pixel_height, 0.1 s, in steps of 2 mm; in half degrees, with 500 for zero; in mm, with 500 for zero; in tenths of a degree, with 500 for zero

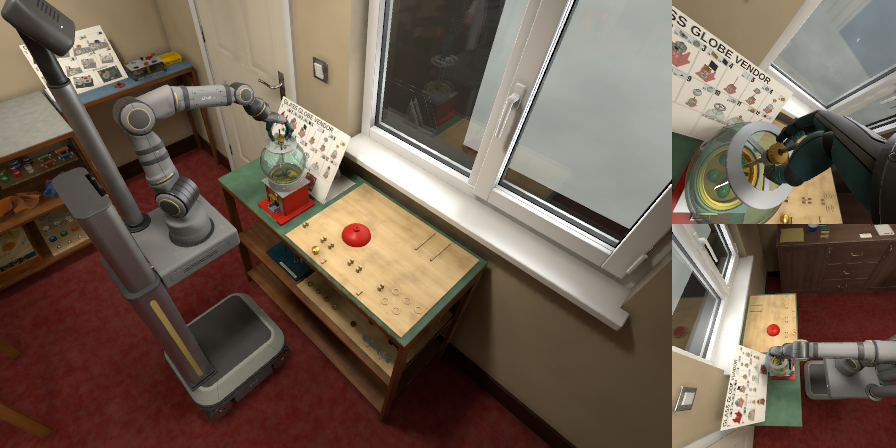R -197 785 1137, -1 100 0, 95 1 31, 33, tips 12 16 104, 20 62 105, 5 62 105. Base. Camera 1920, 0 74 68, 100 0 0

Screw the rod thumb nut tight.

R279137567500430499499t500500500i500500500m500500500 B500500500
